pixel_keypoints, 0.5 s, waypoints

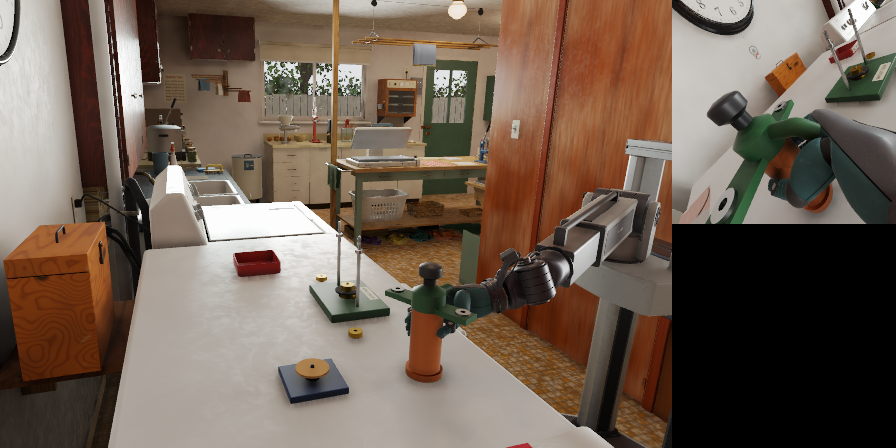R 158 177 846, -62 46 -63, -74 -10 66, 47, tips 10 17 122, 20 78 123, 4 80 123, -13 82 119, -27 77 107. Base. Camera 1414, 2 -97 -25

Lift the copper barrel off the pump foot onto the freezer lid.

R620593501601654508575644496t503527493i500486499m500491499r500496500l501499500 B500500500
